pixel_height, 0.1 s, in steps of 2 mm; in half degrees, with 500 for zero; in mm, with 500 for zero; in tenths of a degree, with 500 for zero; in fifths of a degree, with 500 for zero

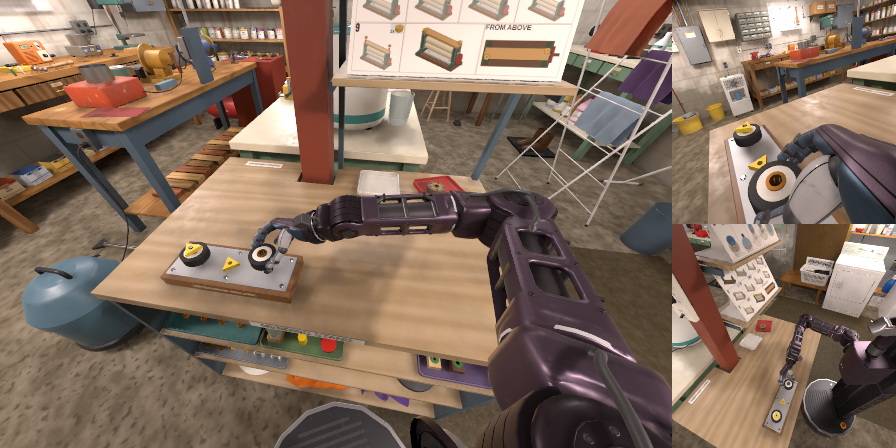R -152 373 292, -63 64 -44, -56 0 83, 52, tips 13 6 105, 20 71 106, 5 71 105, -8 35 47, -18 35 43. Base. Head -15 44. Camera 1264, 0 70 71, 100 0 0

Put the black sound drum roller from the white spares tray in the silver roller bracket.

R265257438500500500485t501516499i499491500m500493499r500500500l500500500 B500500500 E500500
